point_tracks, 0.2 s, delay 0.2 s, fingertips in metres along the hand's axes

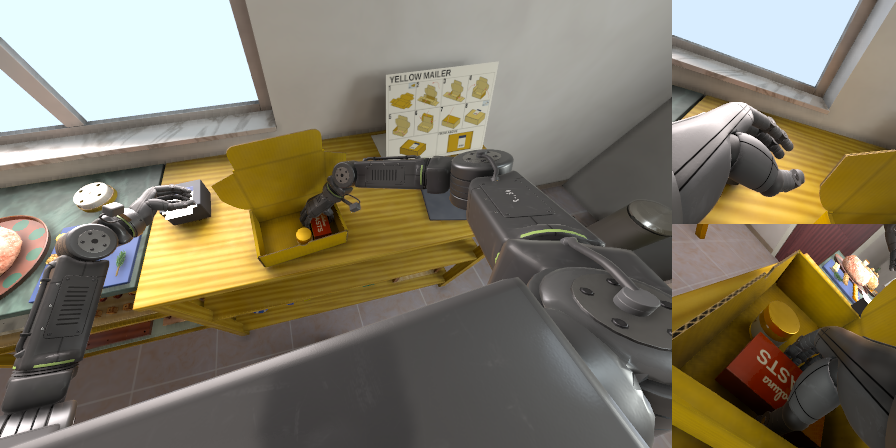R -54 -4 718, 0 52 85, -95 26 -16, 64, tips 13 1 104, 18 77 106, 3 77 105, -11 78 102, -23 79 90. L -373 -66 563, 75 -14 64, 52 72 -45, 22, tips 13 -22 105, 18 -57 105, 3 -57 105, -11 -57 102, -23 -59 92. Base. Head -17 58. Camera 632, 0 -53 -85
0: (315.3, 198.8, 0.615)
1: (330.6, 218.5, 0.724)
2: (305.4, 225.3, 0.711)
3 thumb: (0.013, 0.001, 0.104)
4 index: (0.018, 0.077, 0.106)
5 middle: (0.003, 0.077, 0.105)
6 ring: (-0.011, 0.078, 0.102)
7 little: (-0.023, 0.079, 0.090)
10: (121.7, 200.4, 0.486)
11: (188.7, 202.4, 0.554)
12: (184.9, 191.2, 0.573)
13 thumb: (0.013, -0.022, 0.105)
14 index: (0.018, -0.057, 0.105)
15 middle: (0.003, -0.057, 0.105)
16 ring: (-0.011, -0.057, 0.102)
17 little: (-0.023, -0.059, 0.092)
base: (0.000, 0.000, 0.000)
head: (-0.296, 1.013)

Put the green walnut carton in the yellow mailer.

0: (313.7, 184.3, 0.565)
1: (330.4, 207.8, 0.674)
2: (303.2, 214.9, 0.661)
3 thumb: (0.012, 0.000, 0.104)
7 little: (-0.022, 0.078, 0.090)
10: (121.6, 200.4, 0.486)
11: (188.7, 202.5, 0.554)
12: (184.9, 191.2, 0.573)
16 ring: (-0.011, -0.057, 0.103)
head: (-0.298, 1.011)
